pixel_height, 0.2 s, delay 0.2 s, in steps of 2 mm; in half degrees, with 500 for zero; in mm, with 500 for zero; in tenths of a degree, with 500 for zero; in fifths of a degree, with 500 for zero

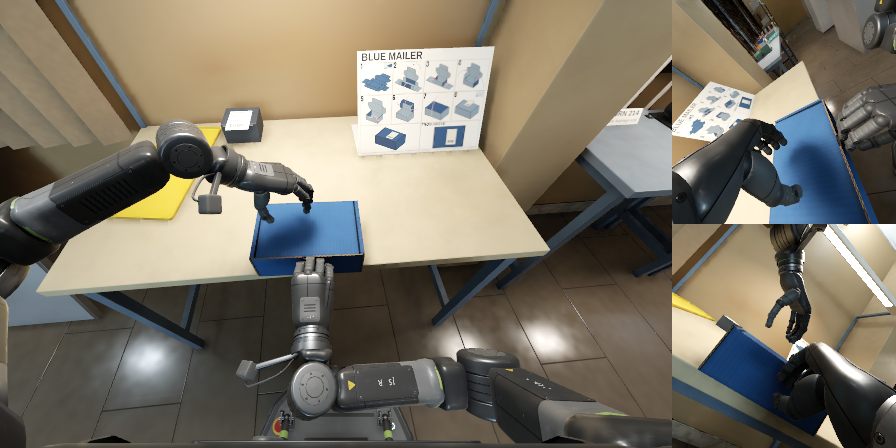R -62 503 246, -4 65 76, -3 -76 65, 15, tips 15 31 124, 21 61 125, 4 60 125, -13 62 121, -27 65 109. L -102 417 345, 10 99 5, -94 11 -33, 63, tips 15 -8 124, 21 -86 126, 4 -87 125, -12 -85 121, -28 -86 109. Base. Head 0 49. Camera 1337, 0 80 60, 100 0 0

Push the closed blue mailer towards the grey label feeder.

R306255415501500500485t501513496i500493498m500499499r500500500l500500500 L268186464517456479487t500492500i500509500m500510500r500510500l500509500 B500500500
